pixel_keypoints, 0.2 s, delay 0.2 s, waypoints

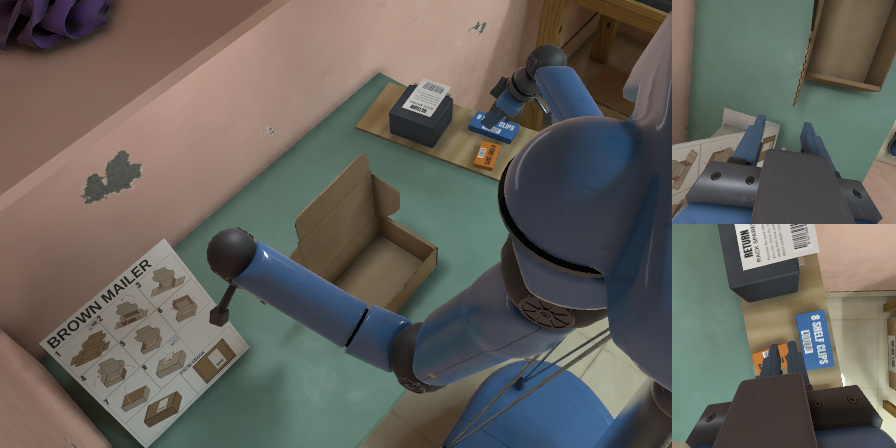R 355 -241 1475, -28 35 89, 54 -71 45, 13. L -136 116 1169, 9 32 94, 79 56 -27, 52. Base. Camera 1195, -10 -58 -81

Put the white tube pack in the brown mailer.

R688264557660315553664305551 L412569500441612501412577500 B500500500
